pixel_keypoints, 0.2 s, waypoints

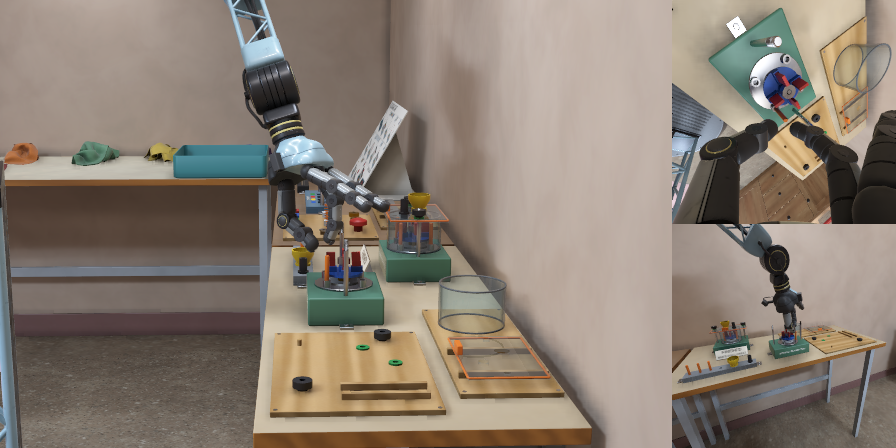R -29 19 1655, 30 94 -13, 78 -32 -54, 15, tips 0 -21 176, 30 122 159, 0 18 178, -30 125 157. Camera 484, 0 -98 -20

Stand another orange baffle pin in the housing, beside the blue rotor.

R459398541471495549485488553t500500500i500503497m500500500r500500500
